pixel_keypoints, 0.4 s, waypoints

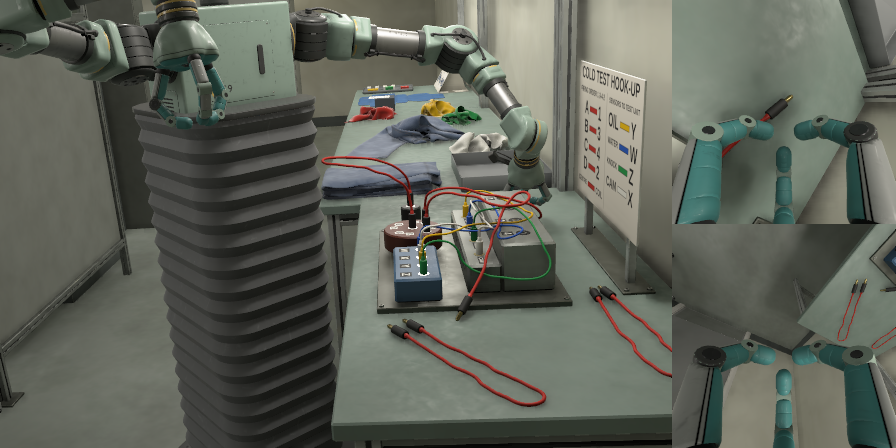R -199 -144 1039, 19 98 6, 98 -18 -9, 22, tips 0 -19 133, 16 9 132, -16 9 133. L 483 -64 1806, 19 59 78, 13 -81 58, 26, tips 0 21 132, 18 -11 133, -18 -11 133. Base. Camera 561, -8 -95 -29

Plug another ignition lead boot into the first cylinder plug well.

R348232500351357500378349500t500501500i499500500m500500500 L682439523680472522681493523t500500501i500501499m500500500 B500500500
